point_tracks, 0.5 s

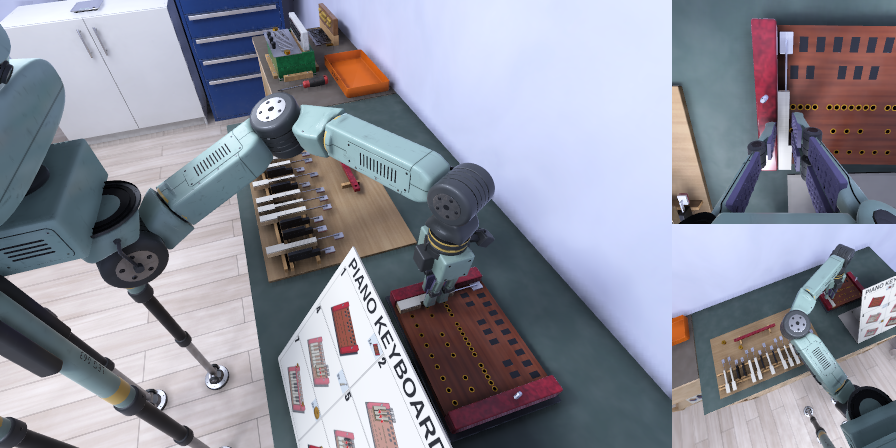R 183 126 665, 4 68 73, 29 69 -66, 19. Base. Camera 641, -4 -68 -73
0: (443.1, 249.9, 0.577)
1: (426.8, 281.0, 0.678)
2: (436.5, 297.8, 0.652)
base: (0.000, 0.000, 0.000)

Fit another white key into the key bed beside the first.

0: (423.1, 213.5, 0.579)
1: (409.8, 249.9, 0.680)
2: (418.8, 265.5, 0.654)
